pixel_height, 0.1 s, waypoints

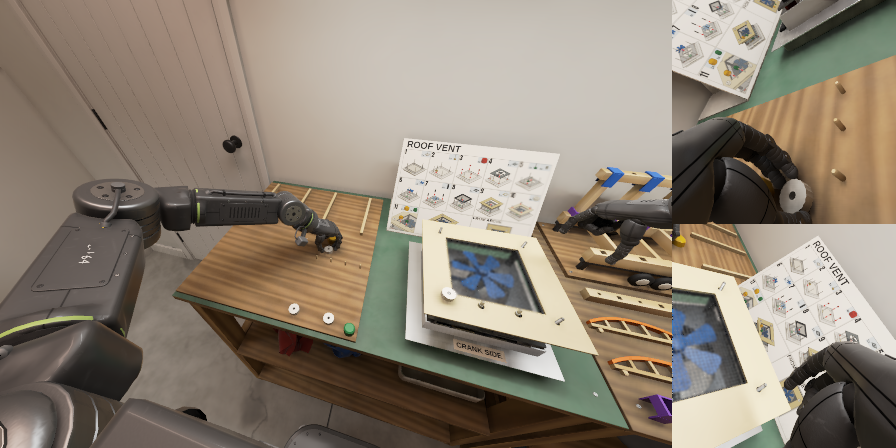R 476 316 288, 0 100 0, -34 0 94, 46, tips 13 -1 105, 13 79 105, 5 36 62, -8 34 55, -18 33 50. L -23 517 452, 0 100 0, -93 0 -38, 26, tips 12 -19 104, 20 -58 105, 5 -59 105, -8 -34 55, -18 -33 50. Base. Camera 544, 0 68 73, 100 0 0

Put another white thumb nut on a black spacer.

R587242228500501500499t500501500i500499500m500500500r500500500l500500500 L328247025500500499496t500499500i500503500m500503500r500500500l500500499 B500500500
